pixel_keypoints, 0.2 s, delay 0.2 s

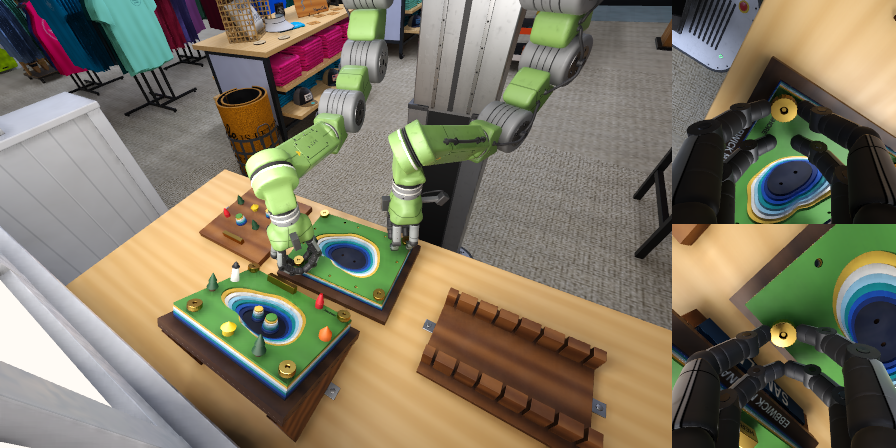R -82 94 701, 12 72 69, 91 -35 21, 19, tips 18 -17 146, 18 17 146, -18 6 142, -18 -6 142. L 153 37 722, 6 70 71, 2 72 -70, 21, tips 19 18 147, 18 -19 147, -18 -15 146, -18 15 146. Base. Camera 622, -10 -70 -71

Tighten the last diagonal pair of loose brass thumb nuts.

R450505499455559508465561489t500512496i499484494m500497499r500503499 L567463508561522520565512499t500494498i500509497m500504499r500496499 B500500500
